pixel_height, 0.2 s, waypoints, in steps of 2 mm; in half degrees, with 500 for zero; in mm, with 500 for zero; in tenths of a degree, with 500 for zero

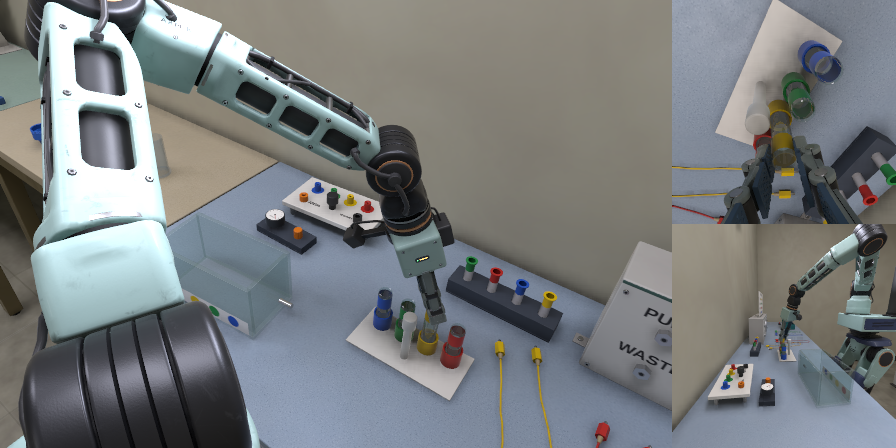R 163 571 529, 32 95 4, -12 0 99, 23. Base. Camera 1443, 1 62 79, 100 -2 0

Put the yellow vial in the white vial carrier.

R431306433500498499496 B500500500
